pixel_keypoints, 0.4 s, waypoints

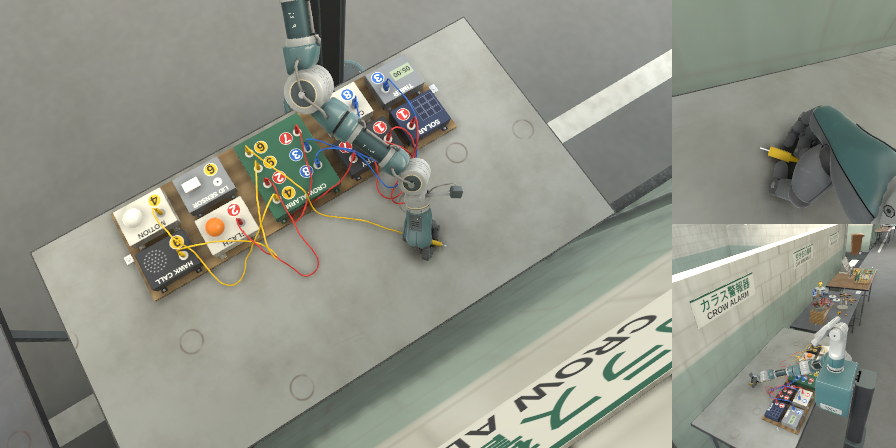R 261 54 1224, 47 35 81, -29 93 -23, 11, tips 17 28 106, 17 65 108, 7 44 74, -10 40 66, -22 39 60. Base. Camera 1187, 0 -24 -97

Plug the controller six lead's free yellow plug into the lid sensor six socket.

R582505500598523499595535501t500505500i500495500m500500500r500500500l500500500 B500500500
